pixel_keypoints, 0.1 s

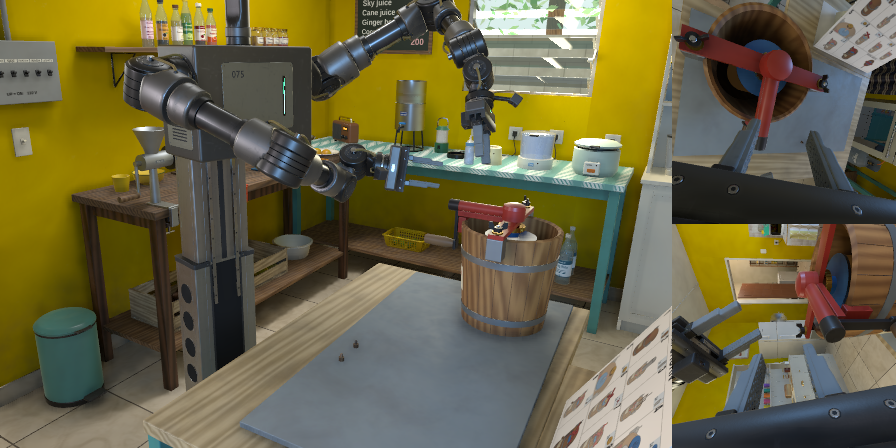R 247 -122 1370, 98 16 -11, -15 99 8, 43. L 351 -164 1327, 0 98 -20, -47 -18 -86, 52. Base. Camera 640, 1 -95 -30

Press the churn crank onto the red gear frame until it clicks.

done
